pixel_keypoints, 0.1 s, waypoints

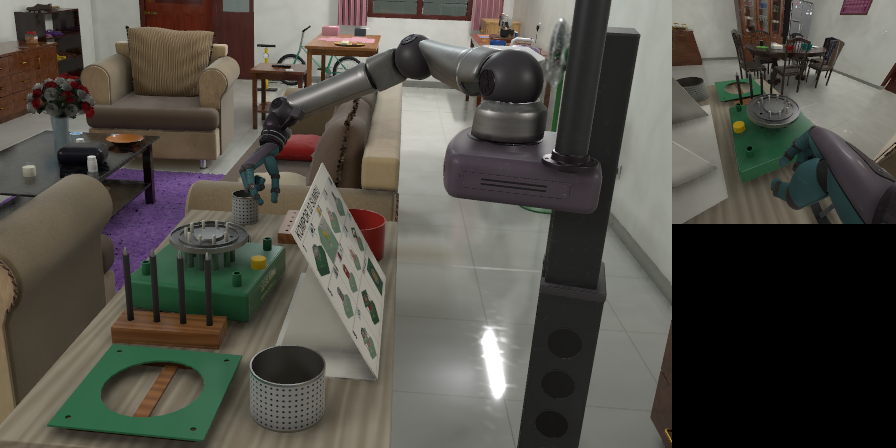R -160 -59 1623, 25 96 -9, -82 16 -55, 10, tips 15 29 124, 15 64 125, 7 43 74, -10 40 66, -22 39 59. Base. Camera 666, 3 -94 -35

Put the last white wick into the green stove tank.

R440379545454449558442453557t500500500i500501500m500500500r500500499l501500499
